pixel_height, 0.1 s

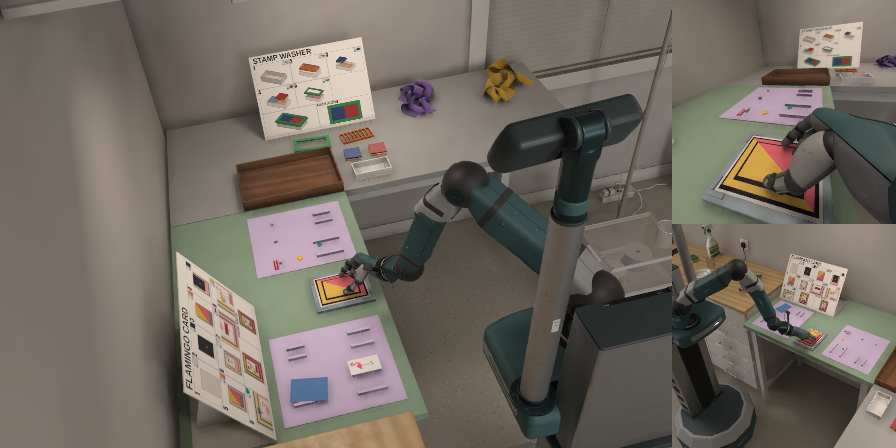R -92 1329 1241, -70 70 -11, -16 0 99, 32, tips 13 15 125, 14 80 126, 6 43 74. Base. Camera 1360, -6 67 74, 100 9 0

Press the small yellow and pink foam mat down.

R347285044495501503510t500494499i501503499m500500500 B500500500
